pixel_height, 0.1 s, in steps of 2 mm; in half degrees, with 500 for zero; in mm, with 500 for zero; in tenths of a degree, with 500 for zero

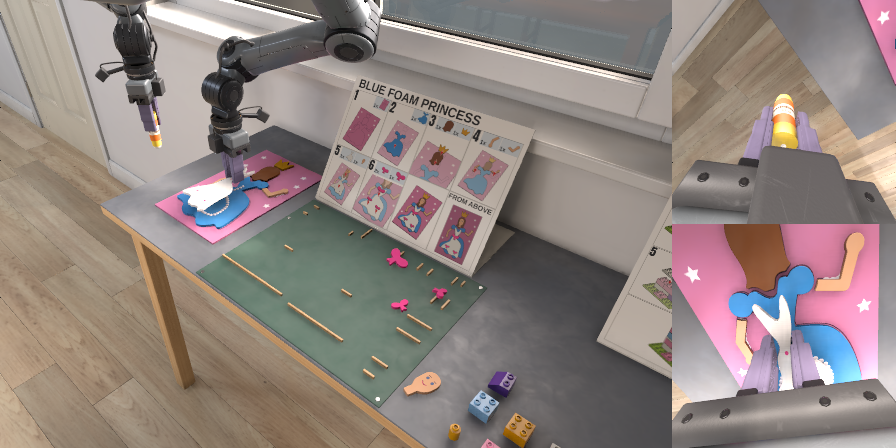R -242 630 1034, 0 100 0, 68 0 -74, 19. L -462 561 1168, 0 100 0, -2 0 -100, 26. Base. Camera 1391, 0 60 80, 100 0 0

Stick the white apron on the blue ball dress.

R234174379500501500498 L151122415500500500489 B500500500
